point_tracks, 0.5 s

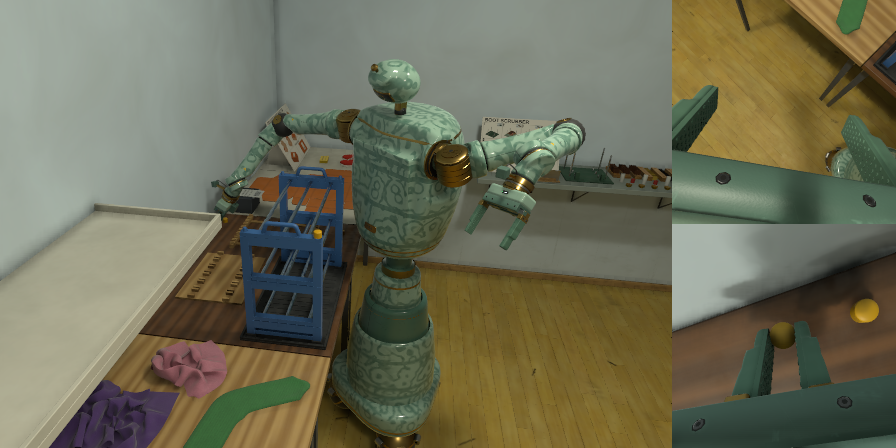R -488 -15 2115, -46 72 51, 27 -44 86, 20. L 355 28 1194, -52 85 2, -43 -28 86, 110. Base. Camera 1004, 2 -89 -46
0: (227.9, 197.7, 2.053)
1: (215.4, 221.4, 2.097)
2: (219.9, 217.2, 2.132)
10: (513.1, 191.2, 1.192)
11: (468.0, 227.0, 1.249)
12: (506.1, 243.6, 1.138)
base: (0.000, 0.000, 0.000)

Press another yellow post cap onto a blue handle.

0: (228.7, 187.5, 1.956)
1: (218.1, 213.2, 2.003)
2: (219.5, 210.9, 2.021)
10: (513.2, 191.3, 1.192)
11: (468.1, 227.0, 1.249)
12: (506.2, 243.7, 1.138)
